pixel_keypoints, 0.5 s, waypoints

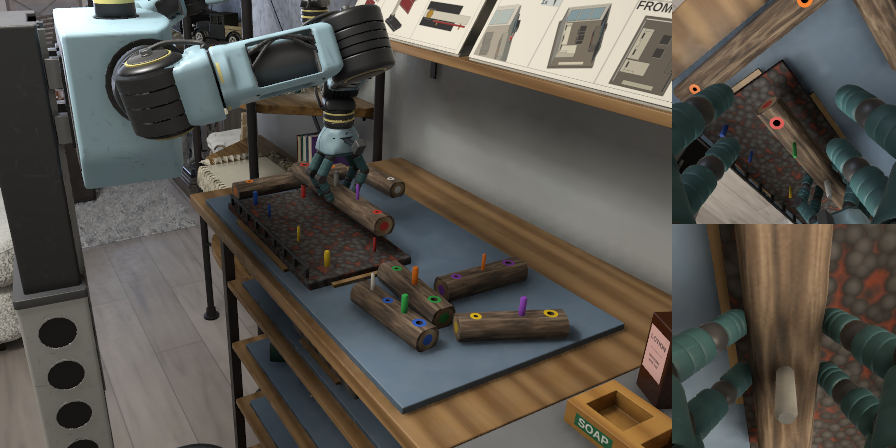R 4 -67 1292, -1 91 41, -88 19 -44, 37, tips 19 -26 130, 19 27 131, -19 27 131, -19 -26 130. L -46 -305 1429, -1 91 41, 99 6 -12, 56, tips 19 36 131, 19 -36 131, -19 -36 131, -19 36 131. Base. Camera 572, 1 -91 -41

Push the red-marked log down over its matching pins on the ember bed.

R501365501508449499491454504t500532485i500452469m500452470r500547471 L478209500497294500461292500t500500500i500500500m500500500r500500500 B500500500
